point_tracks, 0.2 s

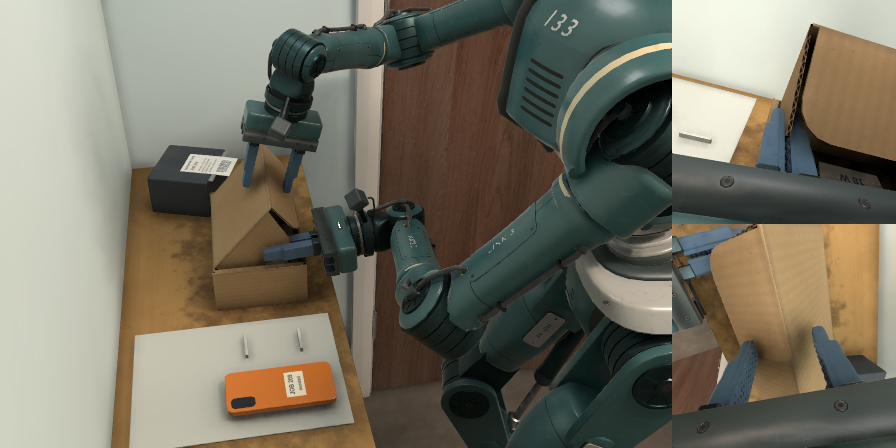R -105 -67 1190, -26 81 53, -95 -12 -28, 53. L -97 40 1157, -98 18 -12, -20 -60 77, 2. Base. Camera 1571, 0 -81 -59
0: (284.0, 110.8, 1.127)
1: (289.4, 182.8, 1.201)
2: (243.2, 176.4, 1.180)
10: (348.1, 235.7, 1.171)
11: (268.9, 245.4, 1.166)
12: (270.9, 254.7, 1.148)
base: (0.000, 0.000, 0.000)

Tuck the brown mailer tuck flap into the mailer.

0: (278.2, 119.4, 1.133)
1: (280.2, 190.0, 1.205)
2: (241.7, 184.7, 1.188)
10: (347.6, 234.8, 1.171)
11: (268.5, 245.4, 1.165)
12: (270.4, 253.9, 1.149)
